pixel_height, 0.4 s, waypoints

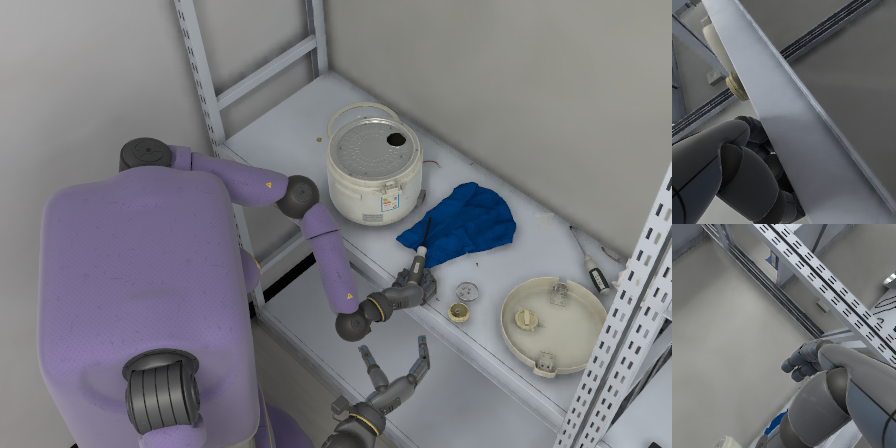R 31 1203 666, -4 0 100, 100 -8 4, 83, tips 17 -11 104, 26 92 107, 7 92 107. L 95 1430 973, 26 14 95, -96 8 25, 32, tips 17 -17 106, 26 -64 107, 7 -64 107. Camera 1445, -4 79 62, 100 6 0

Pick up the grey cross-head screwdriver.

R392348242 L415274015500500500479t499497500i500509500m500504500
